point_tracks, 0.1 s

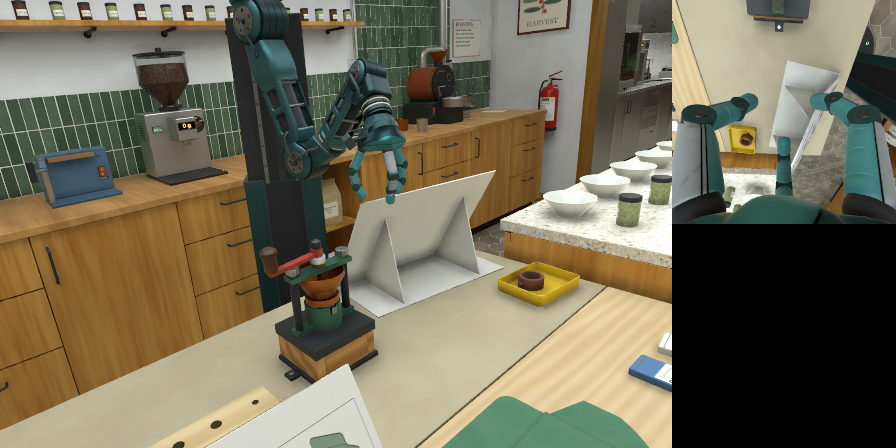R 99 -67 929, 8 95 32, -22 -29 93, 69, tips 0 -43 152, 37 22 153, -37 22 152. Base. Camera 1334, -8 -94 -32
0: (379.4, 133.5, 0.891)
1: (389.4, 196.2, 0.887)
2: (375.8, 186.6, 0.970)
3: (0.000, -0.043, 0.152)
4: (0.037, 0.022, 0.153)
5: (-0.037, 0.022, 0.152)
base: (0.000, 0.000, 0.000)

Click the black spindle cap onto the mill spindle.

done
